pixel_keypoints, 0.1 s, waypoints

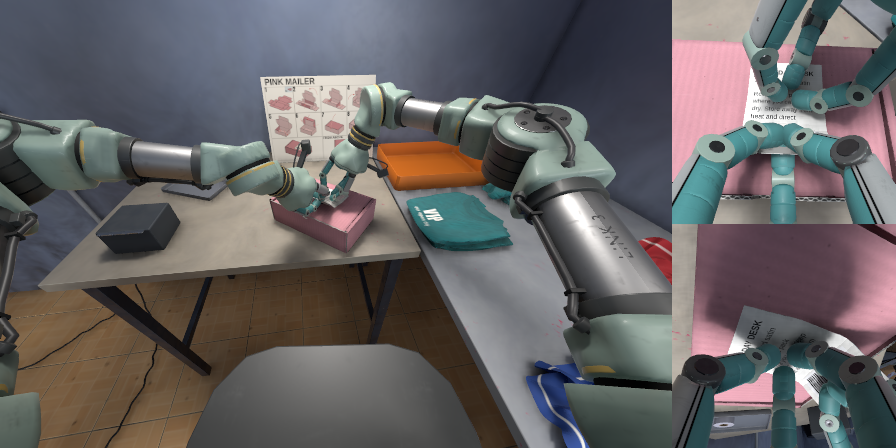R -11 -83 609, -42 69 59, -57 30 -76, 8, tips 0 -12 146, 10 5 147, -10 6 147. L -45 -64 569, 39 9 92, 91 -20 -37, 0, tips 0 5 147, 6 -4 145, -7 -5 144. Base. Camera 1290, 0 -74 -67

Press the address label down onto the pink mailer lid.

R515398507499453511491457502t500500500i500500500m500501500 L454445501485459501478462501t500499499i499501499m501501499 B500500500
